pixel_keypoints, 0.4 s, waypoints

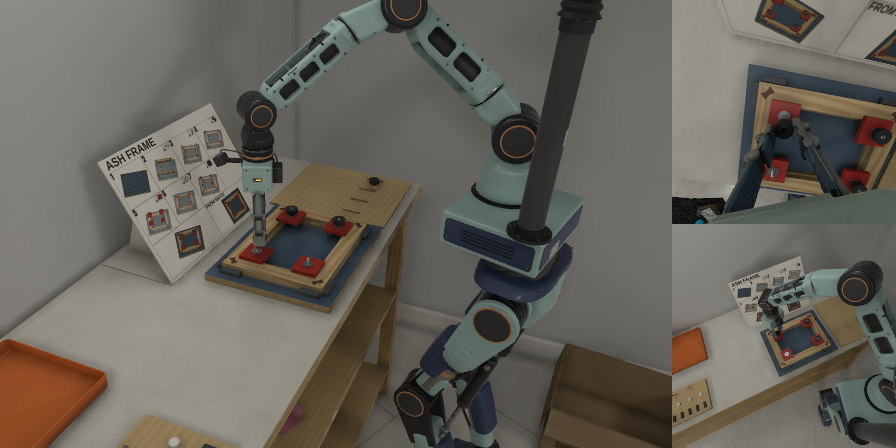R -168 18 1309, -4 86 51, -8 -51 86, 31. Base. Camera 772, 4 -86 -50

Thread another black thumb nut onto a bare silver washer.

R421439501422518504423503498 B500500500
